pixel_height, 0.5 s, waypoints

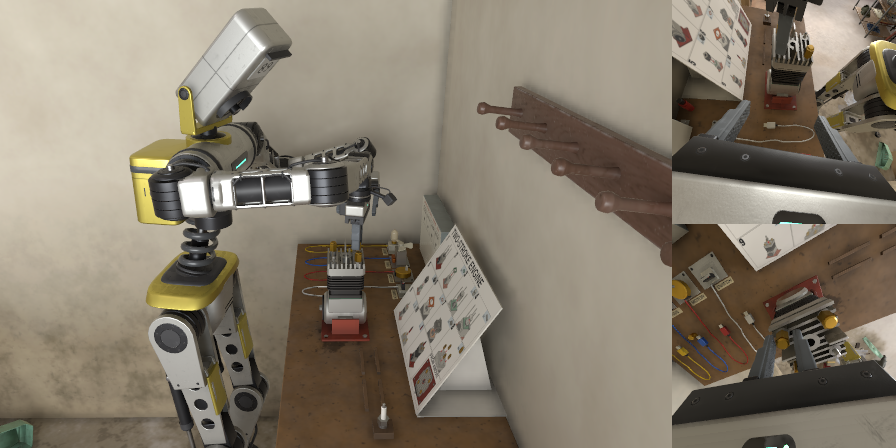R 58 604 1332, -1 100 0, -20 0 -98, 25. L 62 579 1504, -12 64 -76, -99 0 16, 90. Base. Camera 830, 0 38 92, 100 -1 0

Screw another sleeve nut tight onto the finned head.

R356241227500364500500 L355209250 B500500500
